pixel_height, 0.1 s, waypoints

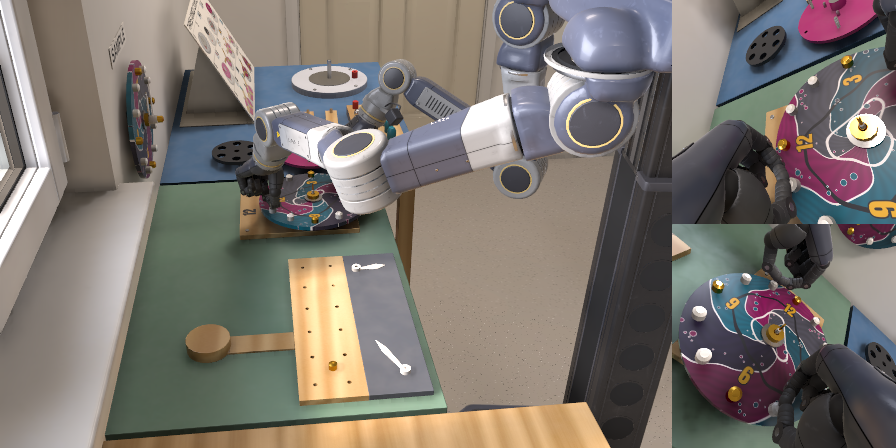R 24 723 1353, 9 100 1, -99 9 -12, 0, tips 16 41 105, 19 50 107, 7 45 64, -10 43 57, -22 41 52. L -135 724 1244, 4 100 -8, 49 -9 -87, 0, tips 17 -41 106, 20 -50 107, 7 -45 63, -10 -43 55, -22 -42 50. Base. Camera 760, 0 52 85, 100 1 0

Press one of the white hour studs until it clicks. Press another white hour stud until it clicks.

R340172043500500500500t504516490i504485489m500500499r499501499l500500500 L279209043500500500501t503484488i503515489m500500500r500500500l500500500 B500500500
